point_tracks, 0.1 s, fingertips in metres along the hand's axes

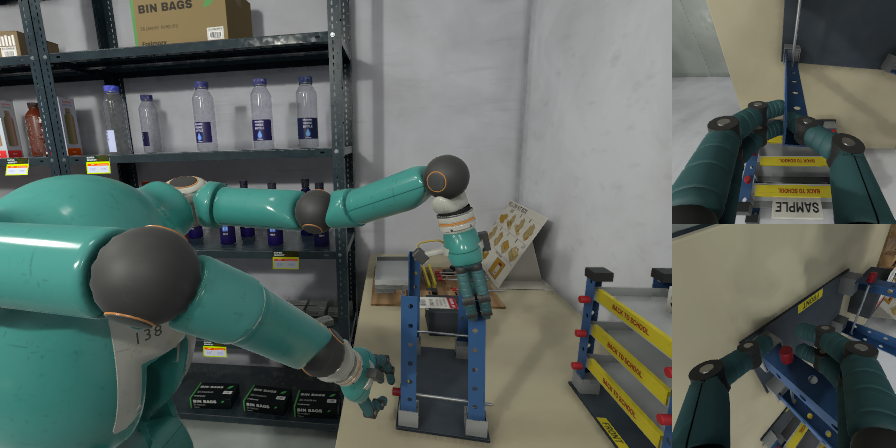R 91 321 724, 49 54 68, 21 -83 52, 21, tips 0 -20 145, 12 19 147, -12 19 146. L 242 147 637, 27 95 15, 21 -21 95, 0, tips 0 7 144, 12 -5 146, -12 -6 146. Base. Camera 539, -3 -98 -21
0: (354.2, 371.4, 0.642)
1: (380.5, 399.7, 0.713)
2: (383.5, 377.2, 0.735)
3 thumb: (0.000, -0.020, 0.145)
4 index: (0.012, 0.019, 0.147)
5 middle: (-0.012, 0.019, 0.146)
10: (461.0, 242.9, 0.619)
11: (476.0, 306.7, 0.646)
12: (477.8, 311.7, 0.627)
13 thumb: (0.000, 0.007, 0.144)
14 index: (0.012, -0.005, 0.146)
15 middle: (-0.012, -0.006, 0.146)
base: (0.000, 0.000, 0.000)

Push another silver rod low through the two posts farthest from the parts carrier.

0: (354.2, 371.2, 0.642)
1: (380.5, 399.6, 0.713)
2: (383.5, 376.9, 0.735)
5 middle: (-0.012, 0.019, 0.147)
10: (461.5, 244.7, 0.620)
11: (475.3, 308.3, 0.648)
12: (477.1, 313.4, 0.629)
13 thumb: (0.000, -0.004, 0.139)
14 index: (0.012, 0.005, 0.141)
15 middle: (-0.012, 0.005, 0.141)
